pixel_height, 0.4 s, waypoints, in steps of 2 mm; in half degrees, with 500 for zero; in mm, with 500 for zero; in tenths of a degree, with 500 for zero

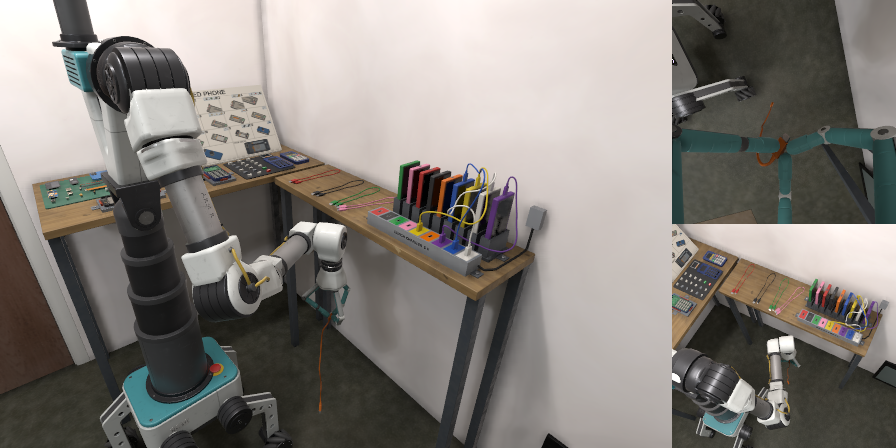R -8 793 865, 0 100 0, 99 0 -15, 8, tips 0 -12 167, 8 6 165, -7 6 165. Base. Camera 1358, 0 47 88, 100 0 0

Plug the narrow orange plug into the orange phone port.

R319269361500457495492t500502499i499498499m501498499 B500500500
